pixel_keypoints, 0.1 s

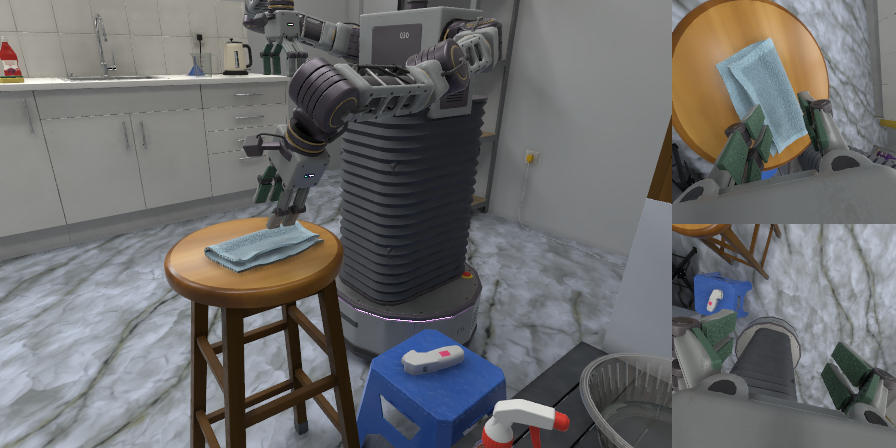R -134 -381 1076, -1 93 38, -60 -30 74, 112. L -103 -31 721, -38 62 69, -46 -77 44, 46. Camera 1052, 1 -93 -38

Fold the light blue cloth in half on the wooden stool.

R445201500461280500435276500 L460395512432455508449498501
